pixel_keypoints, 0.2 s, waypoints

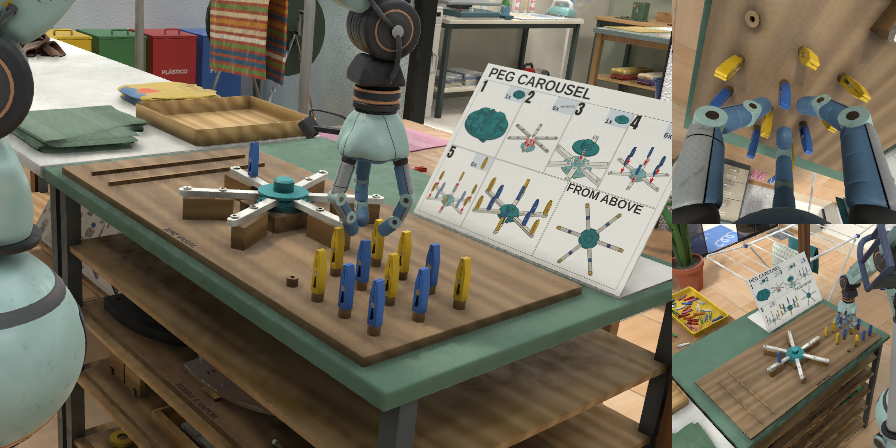R 40 -3 1105, -7 94 33, 78 -16 61, 31, tips 0 -23 146, 20 11 146, -21 12 146. Base. Camera 1302, 8 -94 -32

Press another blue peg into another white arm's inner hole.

R535387506514524507541515504t500503500i497498500m503498500 B500500500
